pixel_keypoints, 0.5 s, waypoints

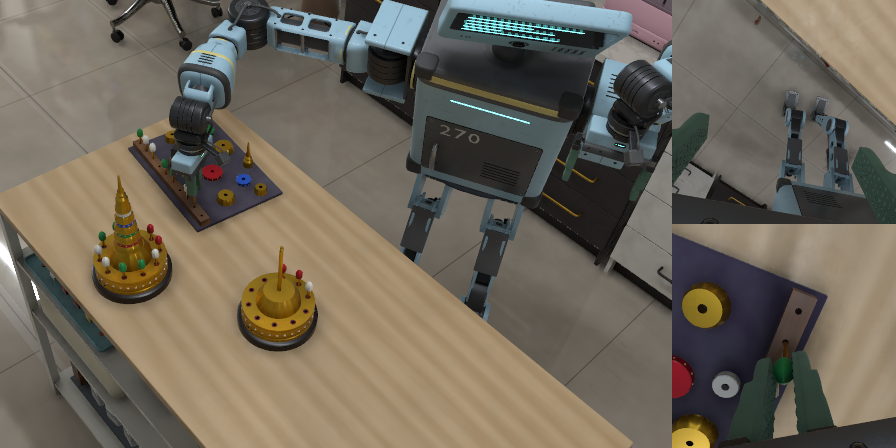R -323 -83 1798, -9 69 72, -31 66 -68, 15. L 475 -74 1418, -9 69 72, -94 -30 17, 110. Base. Camera 1356, 9 -69 -72

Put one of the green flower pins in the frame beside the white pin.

R381385455385443455381452460 L785360500
